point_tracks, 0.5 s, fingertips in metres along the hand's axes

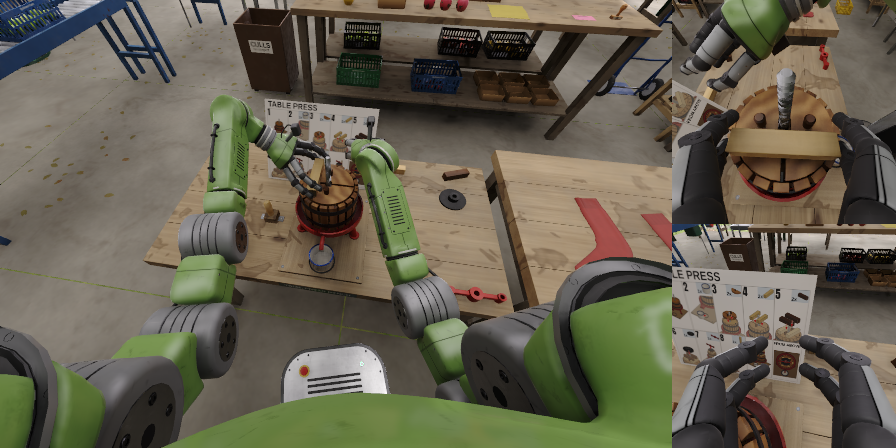R 85 -242 759, -2 -43 90, 100 -2 1, 34, tips 18 -25 147, 18 25 147, -18 25 147, -18 -26 147. L -53 -146 694, 76 43 49, -13 84 -53, 106, tips 18 63 148, 18 -59 149, -18 -69 147, -18 69 147. Base. Camera 768, 0 -54 -84
0: (367.5, 152.1, 0.651)
1: (353.6, 146.0, 0.759)
2: (370.8, 145.6, 0.759)
3 thumb: (0.018, -0.025, 0.147)
4 index: (0.018, 0.025, 0.147)
5 middle: (-0.018, 0.025, 0.147)
6 ring: (-0.018, -0.026, 0.147)
10: (280.0, 147.5, 0.635)
11: (312.4, 188.8, 0.660)
12: (320.1, 156.7, 0.727)
13 thumb: (0.018, 0.063, 0.148)
14 index: (0.018, -0.059, 0.149)
15 middle: (-0.018, -0.069, 0.147)
16 ring: (-0.018, 0.069, 0.147)
base: (0.000, 0.000, 0.000)

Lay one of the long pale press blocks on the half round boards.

0: (367.5, 152.1, 0.651)
1: (353.7, 146.0, 0.759)
2: (370.8, 145.6, 0.759)
5 middle: (-0.018, 0.026, 0.146)
6 ring: (-0.018, -0.025, 0.147)
10: (280.6, 150.2, 0.643)
11: (312.7, 190.9, 0.668)
12: (320.2, 158.9, 0.735)
13 thumb: (0.018, 0.063, 0.149)
14 index: (0.018, -0.060, 0.149)
15 middle: (-0.018, -0.060, 0.149)
16 ring: (-0.018, 0.060, 0.149)
